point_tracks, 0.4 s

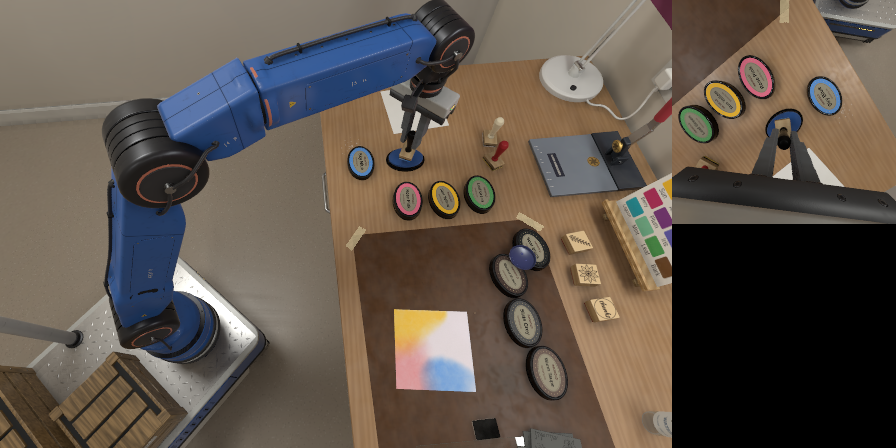R 177 -200 853, 1 42 91, -77 -57 27, 21. Camera 1534, -1 -42 -91
0: (420.2, 101.9, 0.744)
1: (417.1, 143.0, 0.847)
2: (402.8, 134.2, 0.858)

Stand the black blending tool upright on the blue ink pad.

0: (419.3, 104.6, 0.750)
1: (412.7, 142.8, 0.856)
2: (405.7, 138.5, 0.861)
